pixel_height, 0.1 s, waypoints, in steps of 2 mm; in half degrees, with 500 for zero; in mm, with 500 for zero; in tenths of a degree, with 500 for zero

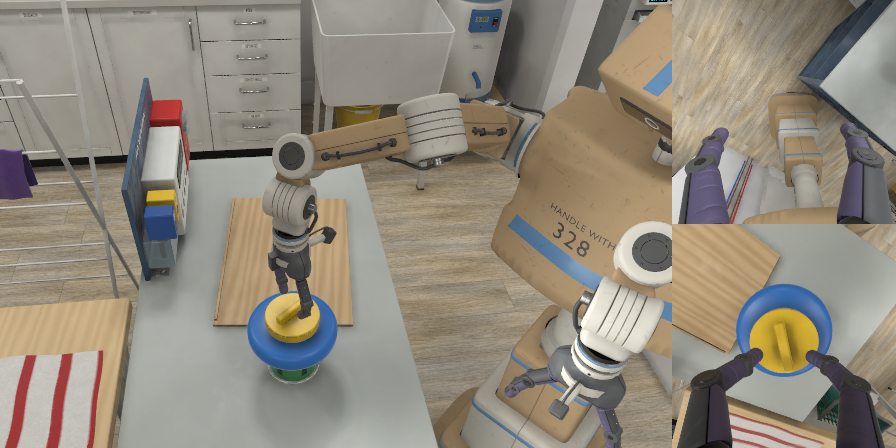R -50 834 701, 0 100 0, 52 0 -85, 50, tips 0 -33 146, 0 33 147. L 334 741 415, 0 100 0, -74 0 67, 126, tips 0 75 146, 0 -74 147. Base. Camera 1911, 2 68 74, 100 -4 0

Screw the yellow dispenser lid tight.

R291298539500426500499t500500500i500499499 L558422585 B500500501
